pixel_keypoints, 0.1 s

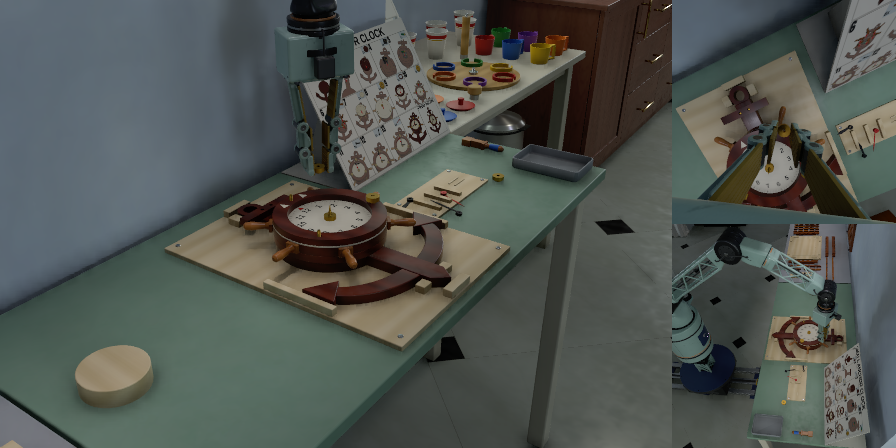R -33 -119 1391, 2 88 47, 94 -18 30, 24. Base. Camera 657, -1 -89 -46

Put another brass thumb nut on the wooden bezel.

R462314475460411477469407475 B500500500
